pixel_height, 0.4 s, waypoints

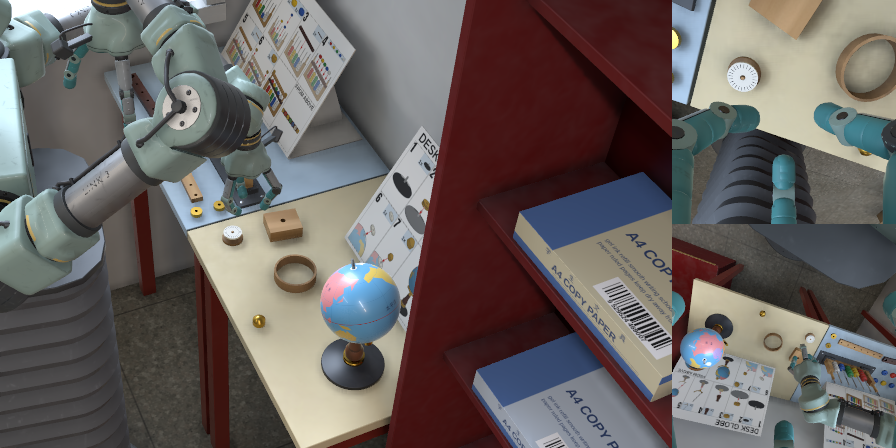R -249 922 1182, 0 100 0, -27 0 96, 142, tips 0 -82 147, 71 41 147, -71 41 147. L -84 1393 1455, 3 100 -5, 99 -4 -15, 43, tips 0 33 145, 25 -14 145, -24 -14 145. Base. Camera 1533, 5 70 71, 100 -7 0

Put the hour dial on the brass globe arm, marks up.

R122091611 L233211075505500504506t500500501i504498501m496498501 B500500500
